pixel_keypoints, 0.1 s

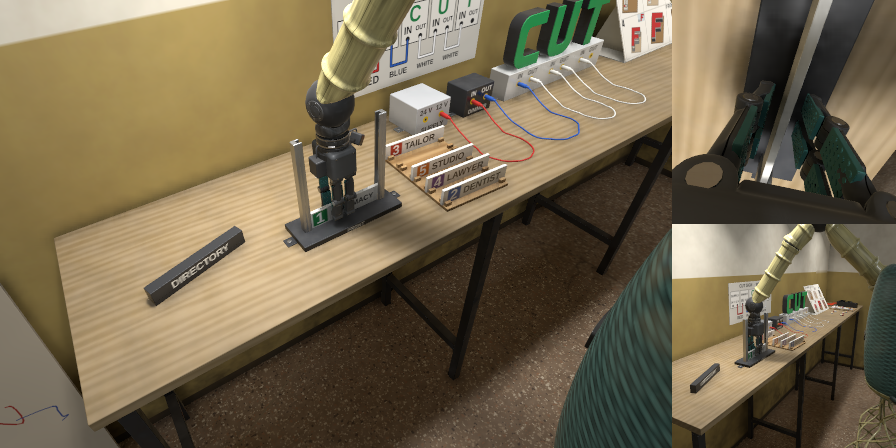R 4 -43 904, 6 74 66, 54 54 -65, 30. Base. Camera 613, -5 -75 -66

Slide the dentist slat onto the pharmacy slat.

R497392494495456495507473494 B500500500
